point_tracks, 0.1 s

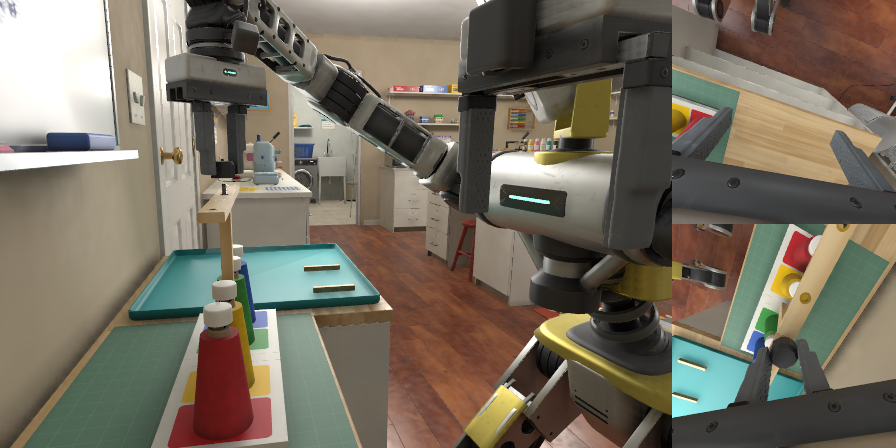R -141 -74 524, 0 98 17, -67 13 -73, 29. L 122 -10 259, 0 98 18, 31 17 -94, 110. Base. Camera 304, 0 -98 -18
0: (216.9, 62.1, 0.504)
1: (237.9, 163.3, 0.542)
2: (203.7, 164.2, 0.506)
10: (552.2, -5.3, 0.238)
11: (637.7, 224.3, 0.198)
12: (469.6, 194.7, 0.320)
base: (0.000, 0.000, 0.000)

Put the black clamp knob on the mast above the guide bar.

0: (216.8, 63.0, 0.504)
1: (228.4, 164.3, 0.532)
2: (214.2, 164.8, 0.517)
10: (552.3, -5.3, 0.238)
11: (637.9, 224.4, 0.198)
12: (469.7, 194.8, 0.320)
